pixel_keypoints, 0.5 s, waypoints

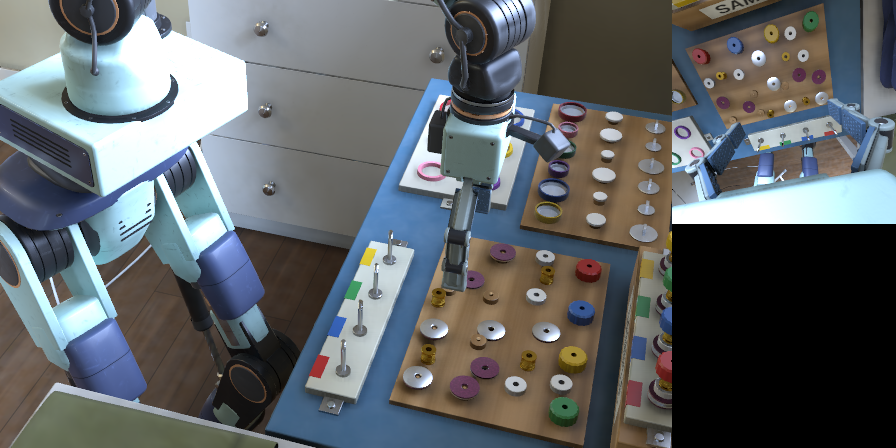R 149 25 1138, 0 79 62, -29 59 -75, 134. Base. Camera 873, 0 -78 -62

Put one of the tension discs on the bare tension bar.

R693438522686530498675596546 B500500500
